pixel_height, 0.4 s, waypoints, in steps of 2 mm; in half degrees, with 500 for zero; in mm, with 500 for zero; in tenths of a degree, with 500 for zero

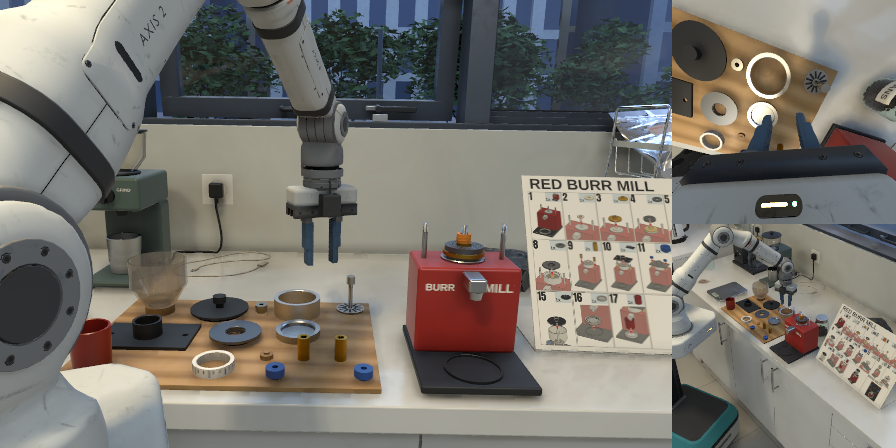R -22 230 806, 0 100 1, 92 0 40, 34. Base. Camera 1158, 0 21 98, 100 -2 0

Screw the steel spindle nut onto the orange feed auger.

R283273444500450499500 B500500500
